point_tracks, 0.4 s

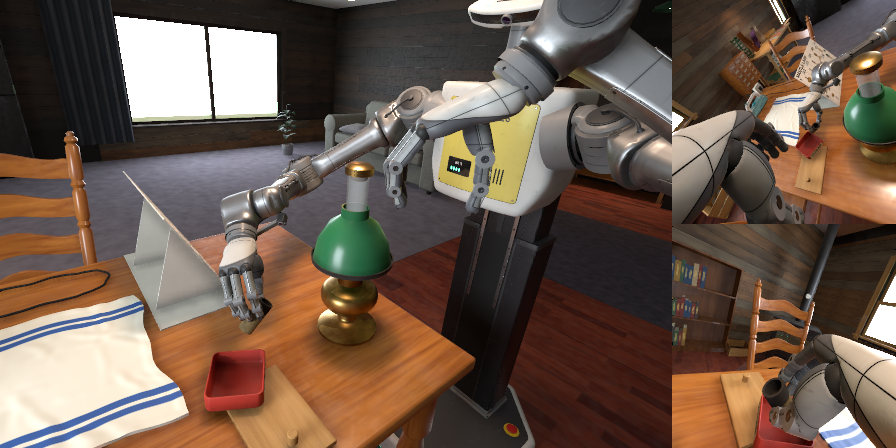R -150 164 683, 26 96 -1, -9 1 -100, 22, tips 15 31 134, 25 68 136, 6 70 135, -11 62 131. L 130 -35 459, -5 92 40, 98 12 -16, 72, tips 11 -6 134, 25 -95 136, 6 -95 135, -11 -96 132. Base. Camera 1317, 5 -92 -40
0: (240.0, 248.3, 0.684)
1: (259.7, 306.2, 0.703)
2: (252.9, 311.7, 0.662)
3: (0.015, 0.031, 0.134)
4: (0.025, 0.068, 0.136)
5: (0.006, 0.070, 0.135)
6: (-0.011, 0.062, 0.131)
10: (452.5, 97.6, 0.411)
11: (473.2, 200.1, 0.452)
12: (399.5, 192.3, 0.467)
13: (0.011, -0.006, 0.134)
14: (0.025, -0.095, 0.136)
15: (0.006, -0.095, 0.135)
16: (-0.011, -0.096, 0.132)
base: (0.000, 0.000, 0.000)

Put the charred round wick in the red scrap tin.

0: (240.6, 247.5, 0.685)
1: (259.0, 306.4, 0.697)
2: (254.7, 309.9, 0.670)
3: (0.016, 0.057, 0.125)
4: (0.023, 0.051, 0.130)
5: (0.006, 0.061, 0.131)
6: (-0.011, 0.060, 0.130)
10: (453.4, 96.3, 0.413)
11: (473.8, 198.7, 0.453)
12: (400.3, 190.9, 0.468)
13: (0.011, -0.006, 0.133)
